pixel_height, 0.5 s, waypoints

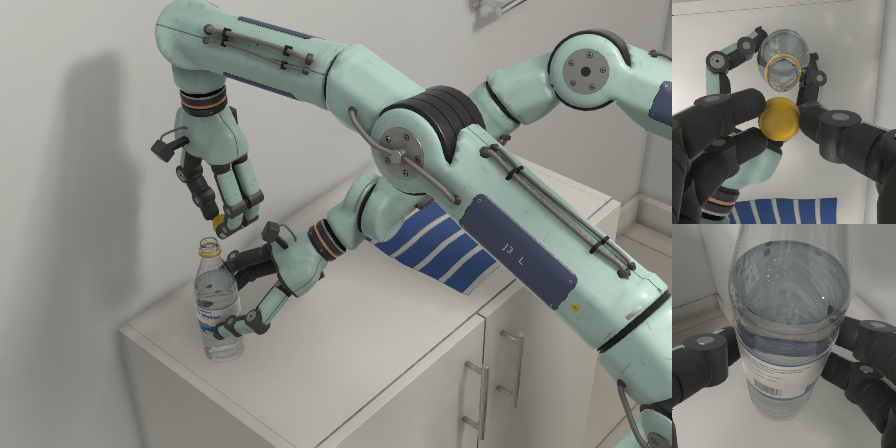R -212 1039 1146, -83 52 -18, -22 0 98, 51, tips 0 -37 176, 15 36 177, -15 36 178. L -199 871 1163, 0 100 0, -72 0 70, 22, tips 0 22 176, 15 -22 178, -15 -23 178. Camera 1119, -3 61 79, 100 4 0

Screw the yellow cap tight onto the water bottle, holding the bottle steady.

R222310080500501500485t500518495i500487497m500486497 L203223243500500500485t500494498i500504499m500506498
